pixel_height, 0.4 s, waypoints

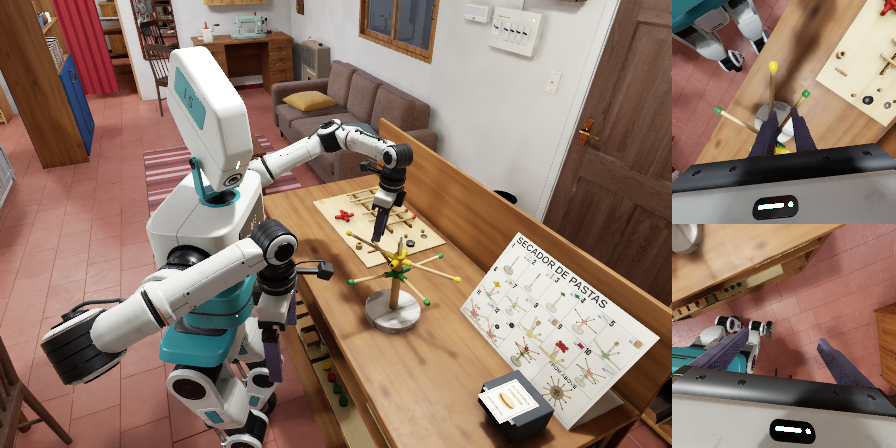R -98 659 539, 0 100 0, -11 0 -99, 128. L 131 696 977, -12 99 6, 40 -1 92, 26. Base. Camera 949, 0 56 83, 100 -1 0

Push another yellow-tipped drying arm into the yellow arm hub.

R283345290 L376223233500436501500 B500500500
